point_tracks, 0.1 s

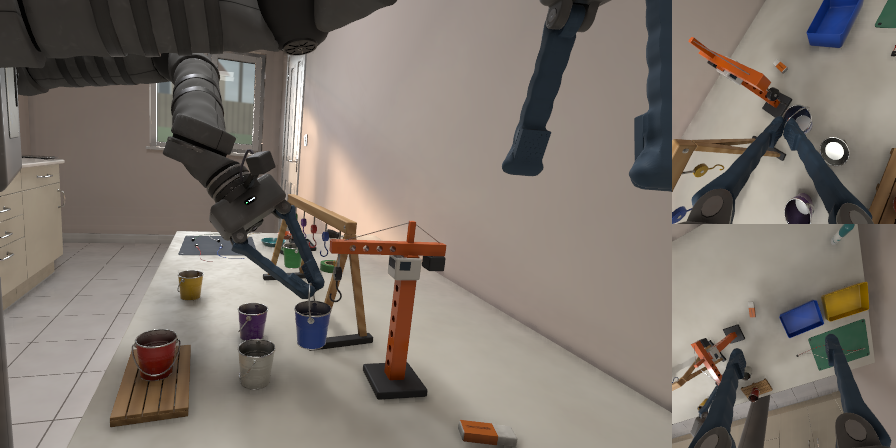R 171 -42 273, -8 98 18, 7 18 -98, 124. L -36 85 529, 62 78 -4, -70 53 -47, 0. Camera 1114, 8 -98 -18
0: (611.2, -21.6, 0.252)
1: (520.8, 161.1, 0.344)
2: (670.1, 168.0, 0.202)
10: (255.6, 216.8, 0.534)
11: (303.6, 289.6, 0.524)
12: (314.5, 280.7, 0.534)

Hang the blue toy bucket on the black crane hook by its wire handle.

0: (611.1, -21.7, 0.252)
1: (520.6, 160.9, 0.344)
2: (669.8, 167.8, 0.202)
10: (259.4, 218.3, 0.535)
11: (307.8, 290.8, 0.524)
12: (318.5, 281.9, 0.534)
